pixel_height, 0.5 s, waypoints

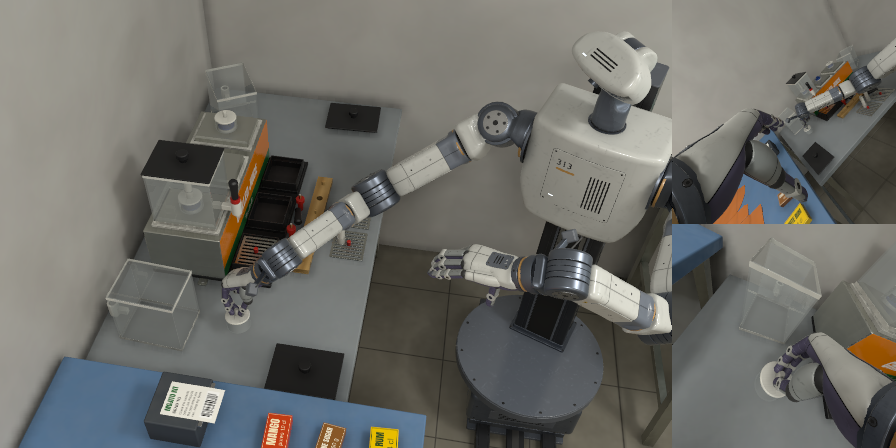R -232 1457 1081, -9 98 -18, -90 0 43, 4, tips 15 36 124, 24 55 125, 6 55 125, -10 40 60, -21 40 55. L 244 1069 859, -31 93 19, 80 36 -48, 96, tips 15 12 123, 21 -106 124, 4 -106 125, -13 -107 122, -28 -104 102. Base. Camera 1527, 0 73 68, 100 -1 0

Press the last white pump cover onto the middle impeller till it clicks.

R236307076500500500496t500507498i499495498m500495498r500501497l500501497 L464281458 B500500500
